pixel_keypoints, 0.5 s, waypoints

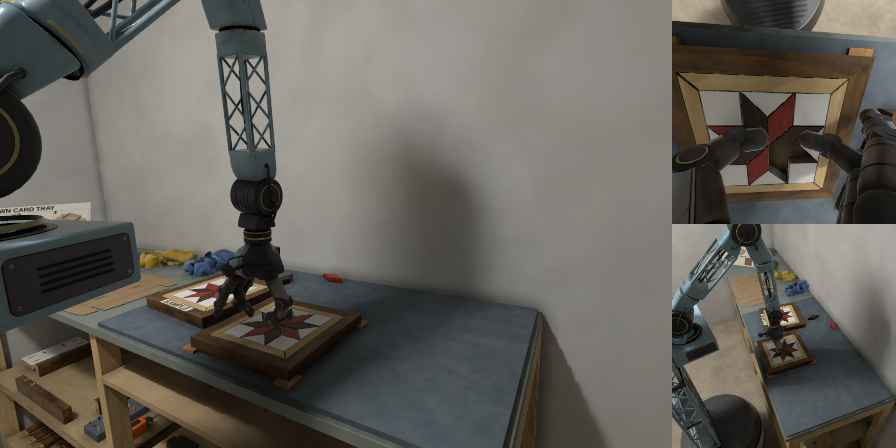R -172 211 855, -2 98 21, -84 -13 52, 38, tips 0 -32 158, 30 105 171, 0 30 161, -30 109 169. Base. Camera 420, -4 -98 -17

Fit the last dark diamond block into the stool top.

R434523690443590683428582687t500500500i500520485m500500500r500515488 B500500500
